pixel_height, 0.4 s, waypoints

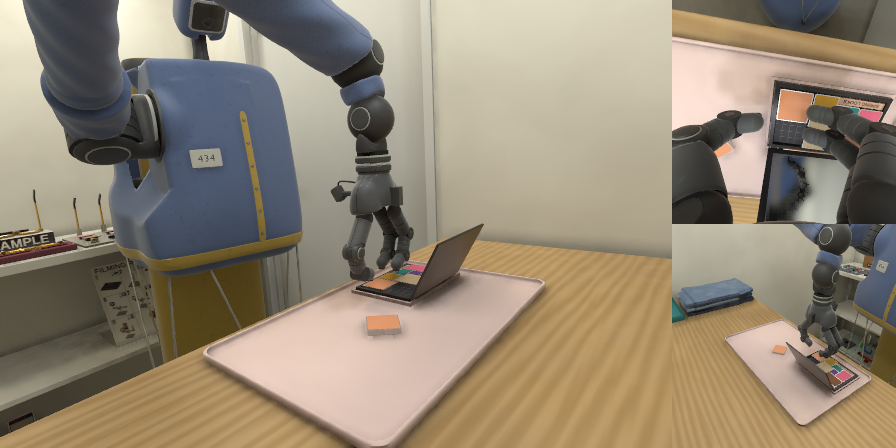R 60 217 673, 0 100 1, 60 0 80, 49, tips 0 -36 159, 15 35 160, -15 35 160. Camera 260, -1 18 98, 100 7 0

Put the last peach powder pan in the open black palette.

R380289052501444500499t500501500i500500500m500499500
